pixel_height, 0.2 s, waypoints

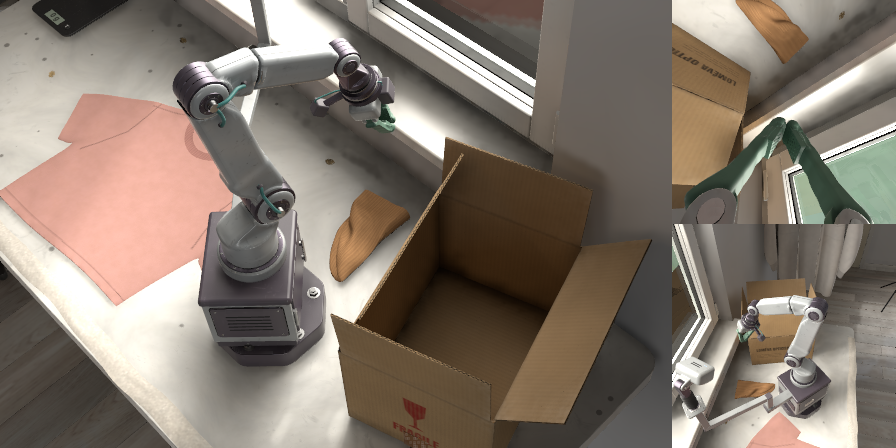R -24 1315 1193, 28 94 20, 8 -23 97, 0. Camera 1685, -7 80 60, 100 8 0

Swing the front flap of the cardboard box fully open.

R396131392505518487500
